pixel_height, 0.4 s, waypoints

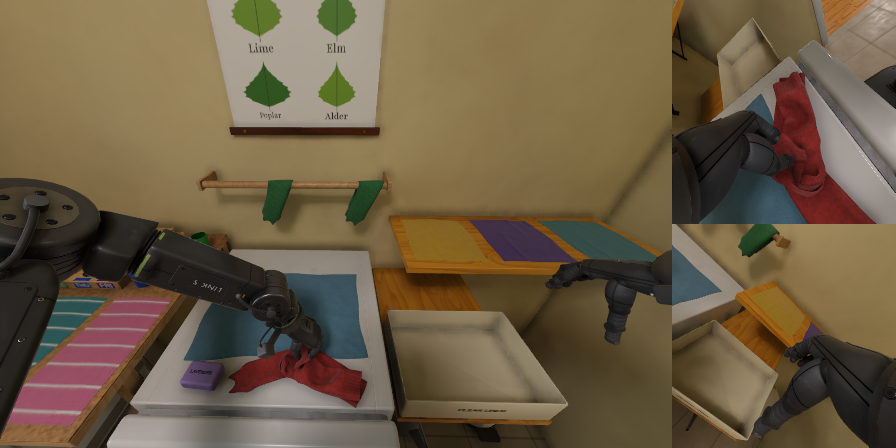R 385 298 232, 0 100 0, 0 0 100, 81, tips 13 -10 103, 18 89 104, 3 90 105, -11 90 102, -24 88 86. L -81 521 273, -31 95 -4, -94 -31 -14, 0, tips 10 -36 104, 17 -47 106, 3 -50 106, -11 -49 103, -25 -51 93. Base. Head 0 32. Camera 668, 0 53 85, 100 0 0

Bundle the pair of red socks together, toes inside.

L300356146500500500526t502516501i500489500m500491500r501490499l501491499 B500500500
